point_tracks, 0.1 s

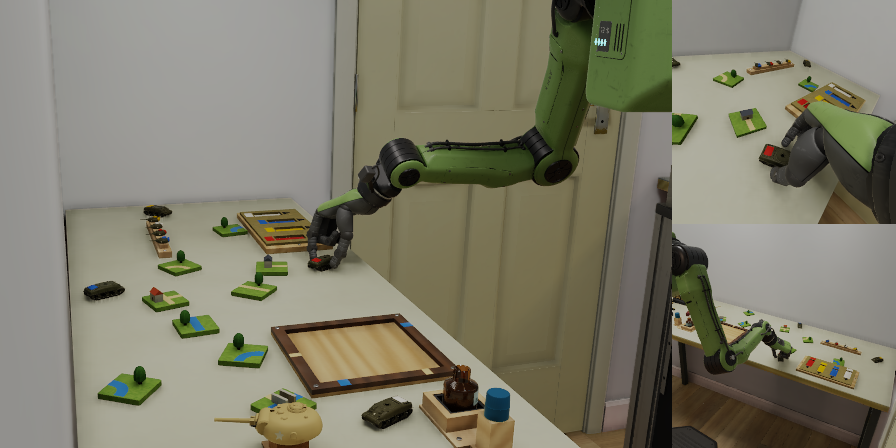R -21 59 1435, -26 97 2, -72 -21 67, 21, tips 15 21 124, 15 72 125, 6 44 74, -10 40 66. Base. Camera 463, 3 -96 -27
0: (340.6, 191.5, 1.432)
1: (331.6, 258.8, 1.421)
2: (315.3, 253.4, 1.449)
3: (0.015, 0.021, 0.124)
4: (0.015, 0.072, 0.125)
5: (0.006, 0.044, 0.074)
6: (-0.010, 0.040, 0.066)
base: (0.000, 0.000, 0.000)

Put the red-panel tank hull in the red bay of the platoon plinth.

0: (340.6, 191.5, 1.432)
1: (330.9, 258.6, 1.423)
2: (315.8, 253.6, 1.448)
3: (0.015, 0.025, 0.124)
4: (0.014, 0.069, 0.125)
